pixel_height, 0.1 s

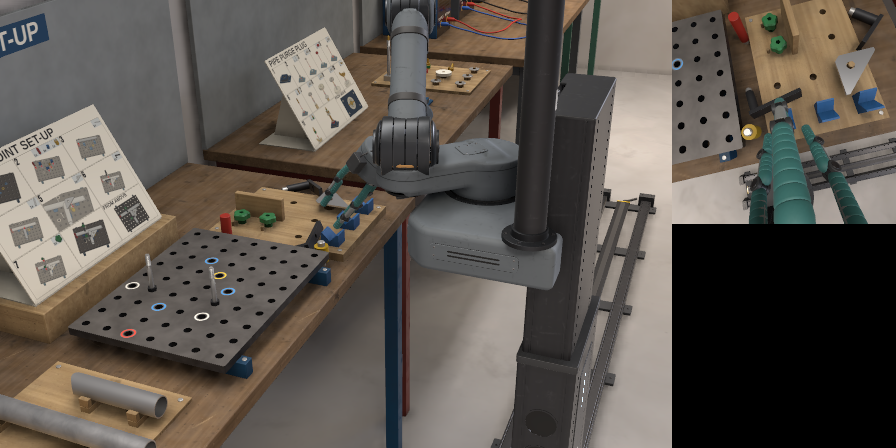R -25 835 1730, -53 81 24, -1 -29 96, 60. Base. Camera 917, -2 45 89, 100 4 0

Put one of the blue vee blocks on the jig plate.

R335212078500500501500 B500500500
